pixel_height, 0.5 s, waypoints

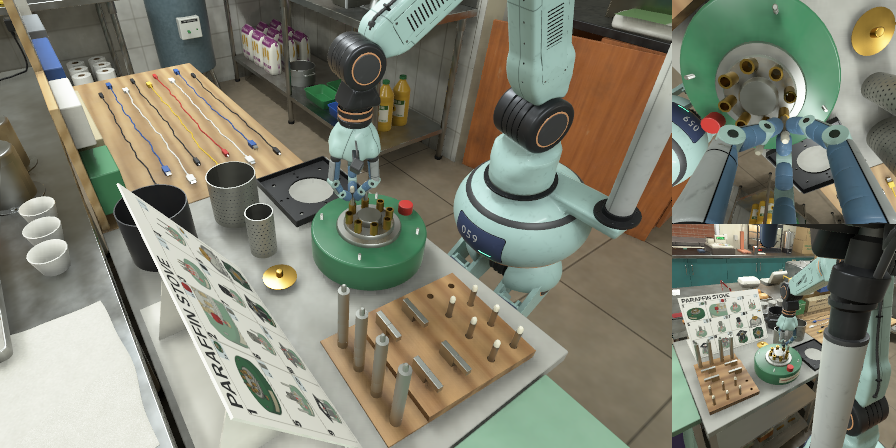R 33 490 682, 0 100 0, -87 0 49, 6, tips 0 -10 146, 10 5 146, -10 6 146. Base. Camera 627, 0 64 77, 100 0 0

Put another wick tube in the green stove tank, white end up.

R355178171500500500510t500495500i504502500m496502500 B500499500
